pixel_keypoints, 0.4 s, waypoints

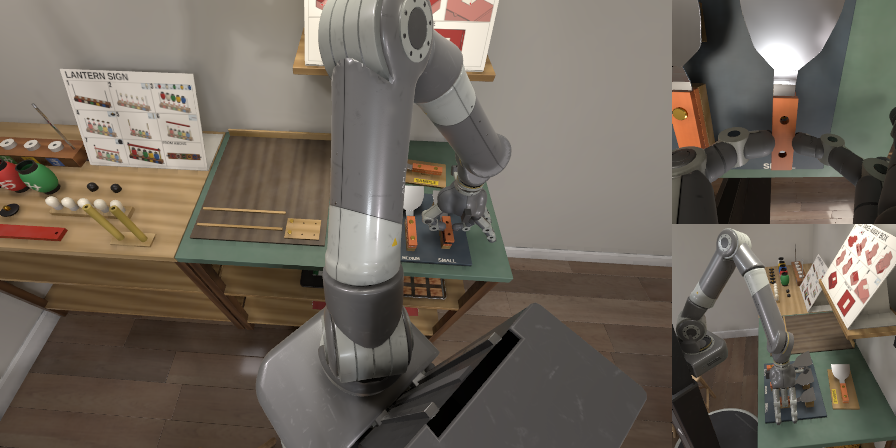R 316 12 854, 5 57 82, 100 3 -9, 16, tips 0 -21 158, 30 111 168, 0 18 160, -30 111 167. Base. Head -40 56. Camera 771, 0 -56 -83

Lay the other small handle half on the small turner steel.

R622467505606507504614506505t500502499i500500500m500498499r500500500 B500500500
